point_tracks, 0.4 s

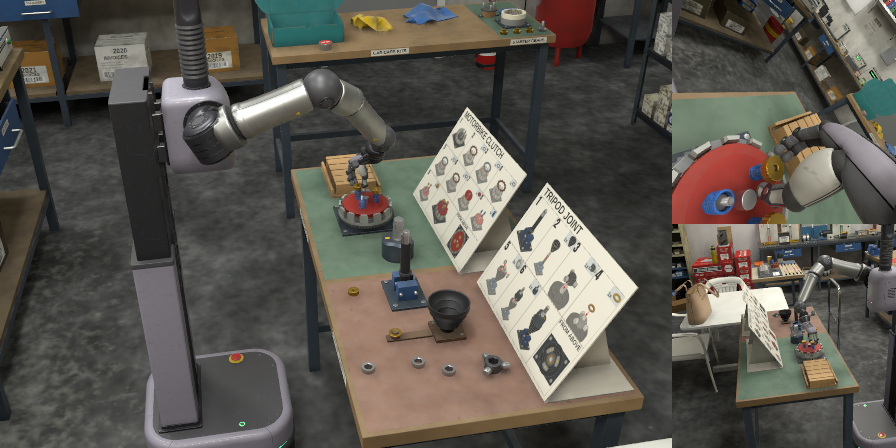R 63 -109 2161, 3 85 52, -52 -43 74, 35, tips 13 15 104, 20 63 105, 6 63 106, -8 34 55. Base. Camera 1123, -2 -86 -52
0: (356.9, 144.6, 2.098)
1: (363.1, 187.7, 2.140)
2: (352.2, 179.9, 2.181)
3: (0.013, 0.015, 0.104)
4: (0.020, 0.063, 0.105)
5: (0.006, 0.063, 0.106)
6: (-0.008, 0.034, 0.055)
base: (0.000, 0.000, 0.000)

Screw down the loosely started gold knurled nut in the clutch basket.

0: (356.9, 144.8, 2.097)
1: (367.1, 184.3, 2.156)
2: (347.2, 183.7, 2.162)
